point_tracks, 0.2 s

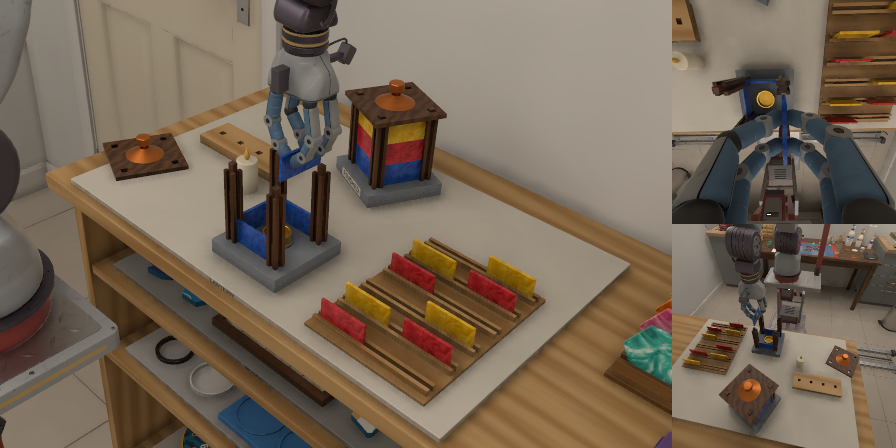R -48 -101 1113, -6 82 57, 73 42 -54, 0, tips 18 -7 146, 18 9 146, -18 8 146, -18 -7 146. Camera 1624, 5 -82 -57
0: (303.2, 68.3, 1.045)
1: (295.1, 146.9, 1.118)
2: (305.4, 152.3, 1.108)
3: (0.018, -0.007, 0.146)
4: (0.018, 0.009, 0.146)
5: (-0.018, 0.008, 0.146)
6: (-0.018, -0.007, 0.146)

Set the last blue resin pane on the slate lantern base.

0: (303.2, 74.4, 1.050)
1: (295.1, 152.3, 1.123)
2: (305.4, 157.7, 1.112)
3: (0.018, 0.004, 0.141)
4: (0.018, -0.008, 0.139)
5: (-0.018, -0.007, 0.139)
6: (-0.018, 0.009, 0.139)
